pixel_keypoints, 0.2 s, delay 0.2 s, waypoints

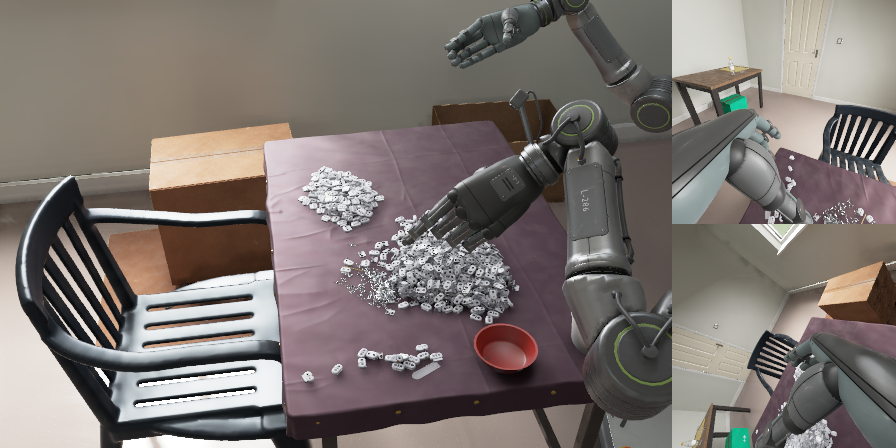R 305 -384 1446, -54 61 -58, -74 -2 67, 114, tips 18 -13 147, 25 124 148, 5 125 149, -15 125 145, -33 123 122. L 159 -5 1048, -43 41 81, 71 -40 58, 83, tips 18 13 147, 19 -124 148, 7 -53 97, -12 -48 86, -25 -44 90. Camera 921, -3 -80 -60

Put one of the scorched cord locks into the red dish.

R663193500669222500614238500 L647444501619478500580514503t500497501i499509502m500501491r500500493l500498481
